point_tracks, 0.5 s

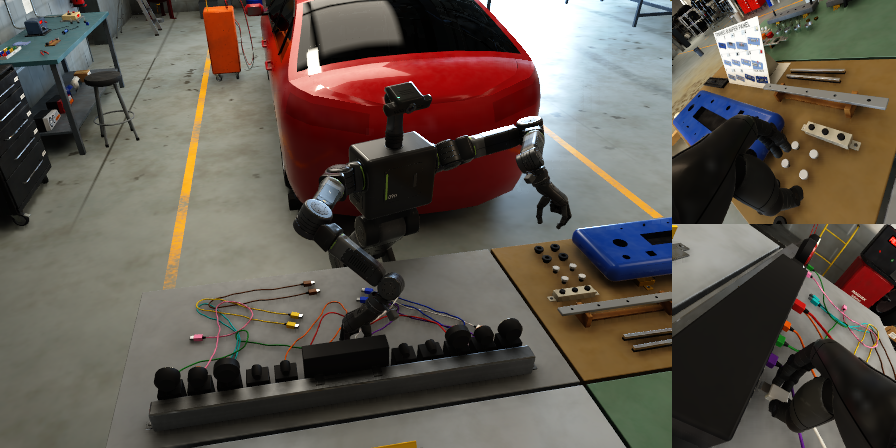R 59 367 1523, 2 90 43, -99 7 -12, 13, tips 15 30 124, 23 57 125, 7 57 125, -10 43 56, -22 42 51. L 722 -6 1739, -3 89 45, -89 -23 40, 44, tips 15 -17 125, 23 -76 126, 7 -76 125, -10 -40 66, -21 -39 59. Base. Camera 1191, -3 -84 -55
0: (354.9, 313.5, 1.471)
1: (360.3, 346.6, 1.525)
2: (349.5, 347.7, 1.521)
3: (0.015, 0.030, 0.124)
4: (0.023, 0.057, 0.125)
5: (0.007, 0.057, 0.125)
6: (-0.010, 0.043, 0.056)
7: (-0.022, 0.042, 0.051)
10: (556.8, 188.3, 1.686)
11: (539.0, 219.1, 1.752)
12: (559.1, 223.3, 1.726)
13: (0.015, -0.017, 0.125)
14: (0.023, -0.076, 0.126)
15: (0.007, -0.076, 0.125)
16: (-0.010, -0.040, 0.066)
17: (-0.021, -0.039, 0.059)
base: (0.000, 0.000, 0.000)

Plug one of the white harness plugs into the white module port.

0: (355.4, 313.9, 1.470)
1: (358.9, 347.2, 1.523)
2: (352.0, 347.9, 1.520)
3: (0.016, 0.049, 0.118)
4: (0.022, 0.049, 0.122)
5: (0.006, 0.048, 0.121)
6: (-0.011, 0.042, 0.056)
7: (-0.021, 0.041, 0.051)
10: (556.9, 188.4, 1.685)
11: (539.0, 219.2, 1.752)
12: (559.2, 223.5, 1.726)
13: (0.015, -0.016, 0.124)
